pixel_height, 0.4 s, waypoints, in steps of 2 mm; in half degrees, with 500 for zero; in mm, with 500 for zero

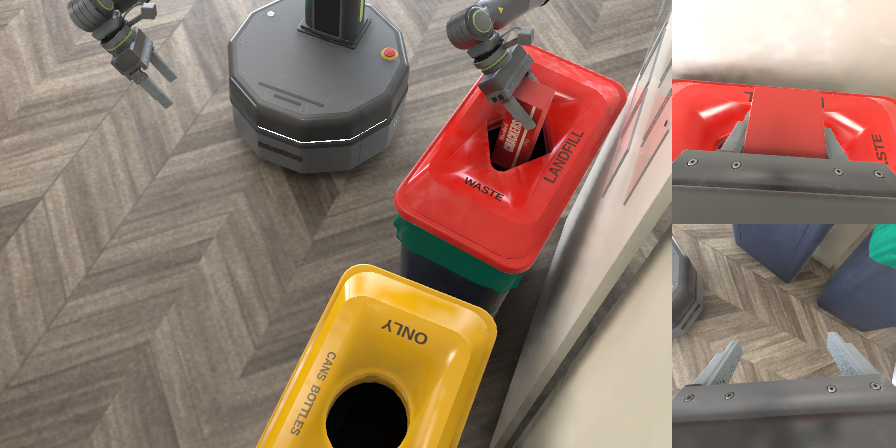R -311 1196 1084, 59 77 -22, 8 -33 -94, 100. L 408 1136 985, 67 60 -43, -54 0 -84, 59. Camera 1867, 2 84 54, 100 -2 0

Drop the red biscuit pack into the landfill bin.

R167087336499500499499 L535110366500500500496
